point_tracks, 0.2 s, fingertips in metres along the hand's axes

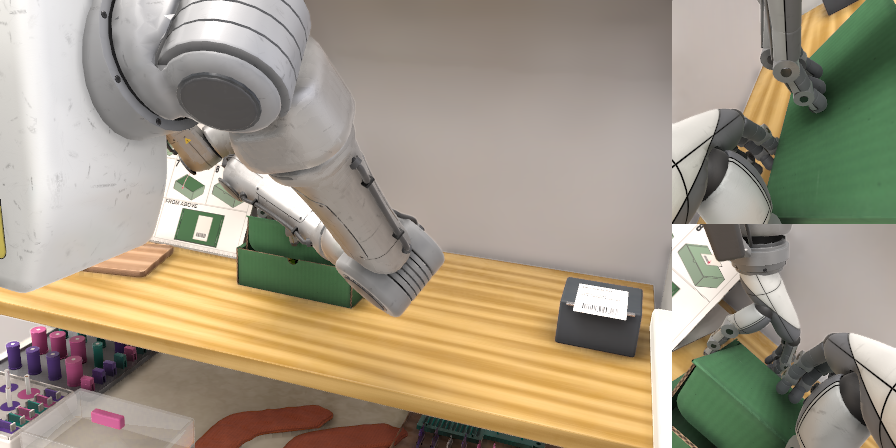R -66 6 1325, 5 89 46, 28 -45 85, 60, tips 12 12 134, 25 88 136, 7 88 135, -12 88 132. L -94 24 1446, -3 95 31, -99 3 -17, 85, tips 10 0 133, 25 -102 136, 6 -101 136, -11 -103 131. Base. Camera 540, 3 -95 -31
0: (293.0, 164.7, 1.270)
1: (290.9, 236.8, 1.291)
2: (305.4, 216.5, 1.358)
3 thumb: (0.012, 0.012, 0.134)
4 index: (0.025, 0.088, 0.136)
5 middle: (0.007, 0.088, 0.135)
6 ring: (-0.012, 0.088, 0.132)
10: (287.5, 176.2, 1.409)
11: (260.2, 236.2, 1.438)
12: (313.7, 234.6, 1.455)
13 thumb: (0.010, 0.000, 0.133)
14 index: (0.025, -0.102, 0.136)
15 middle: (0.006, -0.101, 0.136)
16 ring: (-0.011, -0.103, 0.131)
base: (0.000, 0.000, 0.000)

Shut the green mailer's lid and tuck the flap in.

0: (293.0, 165.1, 1.270)
1: (292.6, 234.8, 1.299)
2: (304.1, 218.2, 1.353)
3 thumb: (0.014, 0.024, 0.133)
4 index: (0.025, 0.089, 0.136)
10: (287.2, 176.7, 1.407)
11: (260.3, 236.7, 1.437)
12: (313.0, 235.3, 1.453)
14 index: (0.027, -0.098, 0.136)
